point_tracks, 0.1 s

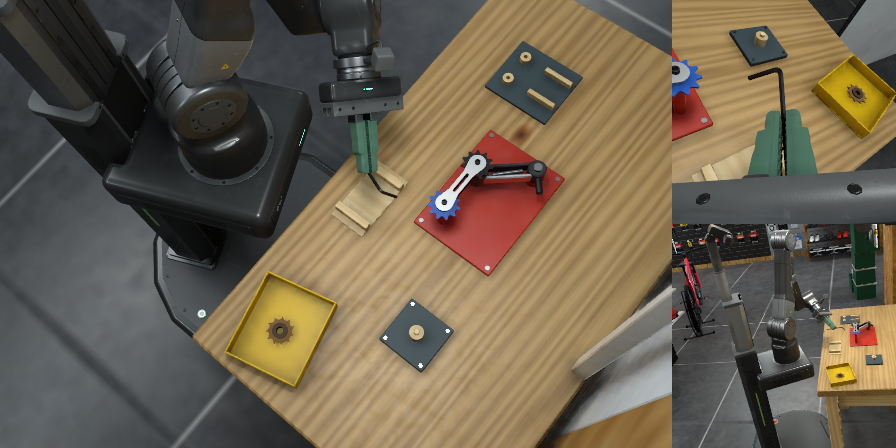R 45 -87 1069, 10 98 18, -90 16 -41, 3. Camera 1109, -9 -34 -94
0: (358.5, 79.0, 1.048)
1: (373.0, 162.1, 1.074)
2: (358.8, 164.2, 1.065)

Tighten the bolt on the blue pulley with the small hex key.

0: (367.9, 79.1, 1.046)
1: (382.0, 162.5, 1.070)
2: (370.8, 164.4, 1.059)
